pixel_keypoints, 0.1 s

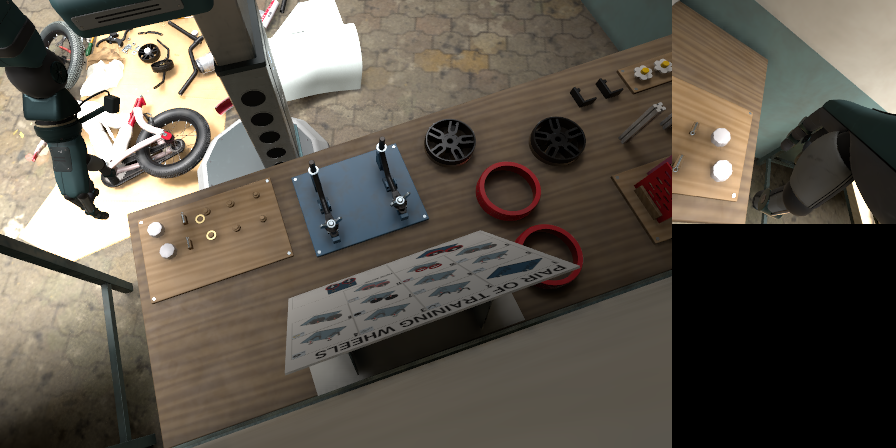R -431 -52 771, 8 34 94, -9 94 -33, 37, tips 15 11 125, 15 83 125, 6 44 75. Base. Camera 825, -7 -34 -94

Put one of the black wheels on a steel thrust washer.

R228413500277436501268480499t500500500i500500500m500500500 B492500501
